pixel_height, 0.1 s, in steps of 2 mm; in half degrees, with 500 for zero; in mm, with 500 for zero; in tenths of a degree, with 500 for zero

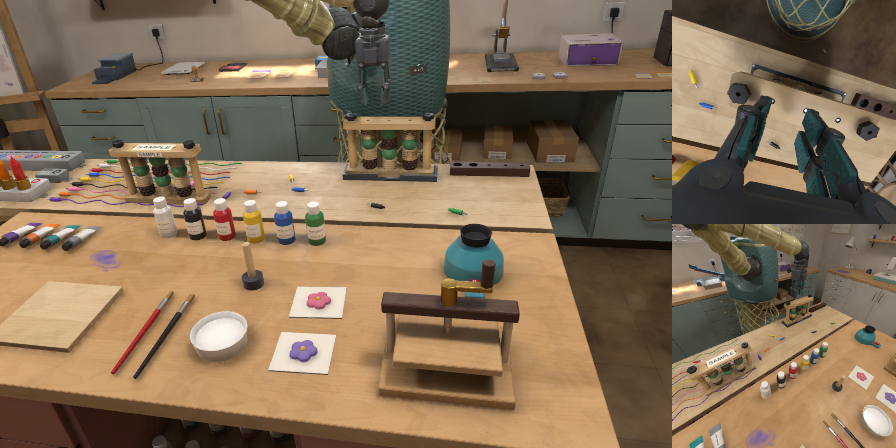R 72 396 1304, 0 100 0, 98 0 -20, 40. Base. Camera 1467, -4 51 86, 100 7 0

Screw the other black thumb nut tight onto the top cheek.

R374095536500500500500 B500500575
